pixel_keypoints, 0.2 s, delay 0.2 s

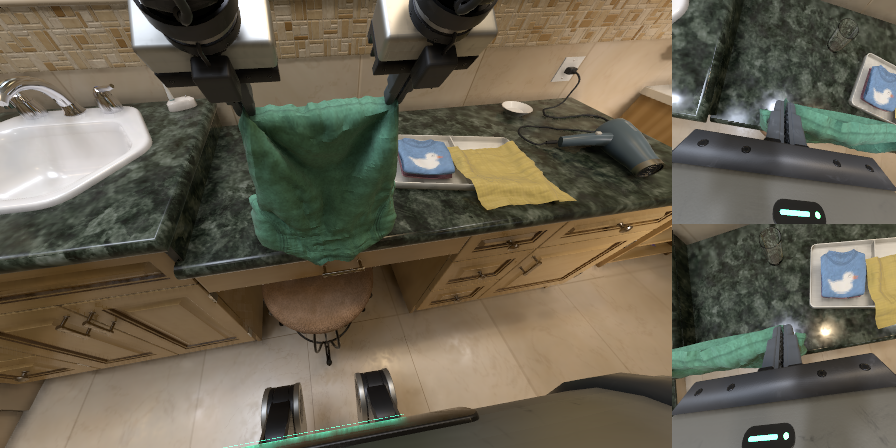R 84 -187 332, -10 6 99, 98 -13 11, 3. L -123 -159 309, -11 6 99, 99 -13 11, 3. Base. Head -8 50. Camera 429, 0 -64 -77

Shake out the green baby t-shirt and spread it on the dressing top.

R582197639538299591555297592 L376210658416313599404315601 B500500500 E500501
